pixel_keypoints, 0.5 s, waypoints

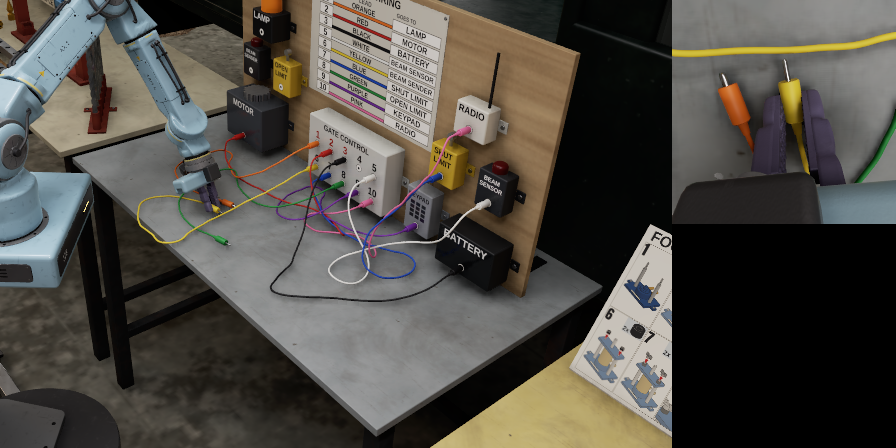R -286 -47 1855, 29 92 27, -63 39 -67, 12. Base. Camera 1004, 5 -84 -55

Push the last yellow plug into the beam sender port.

R353308508377373515374377518 B500500500
